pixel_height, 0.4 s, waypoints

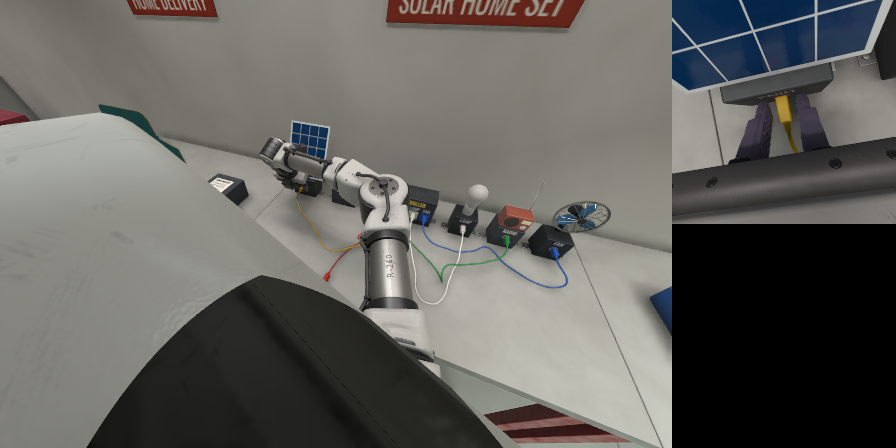R -127 495 683, 19 86 48, 93 0 -37, 26. Base. Camera 547, 0 71 70, 100 0 0

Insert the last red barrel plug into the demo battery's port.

R298185088500483500500 B500500500
